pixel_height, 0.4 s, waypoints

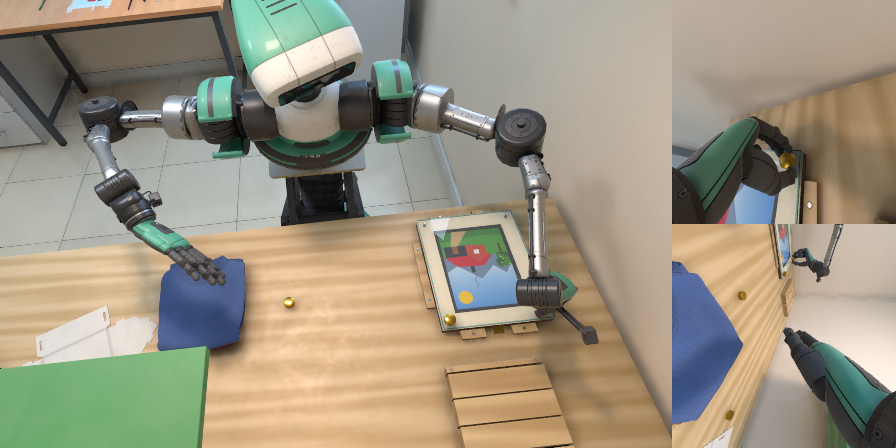R -374 733 366, -7 64 -76, 99 -1 -10, 30, tips 55 104 74, 27 144 97, 5 153 102, -18 145 97, -40 123 85. L 412 886 363, 1 100 1, -81 1 -58, 22, tips 15 -28 124, 24 -64 126, 6 -65 125, -10 -41 66, -21 -39 60. Base. Camera 922, -5 82 57, 100 6 0

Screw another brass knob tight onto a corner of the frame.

R172285190500500500501t500500500i500500500m500500500r500499500l500501499 L546307036500517500498t500501500i500503500m500506500r500500500l500500499 B500500500
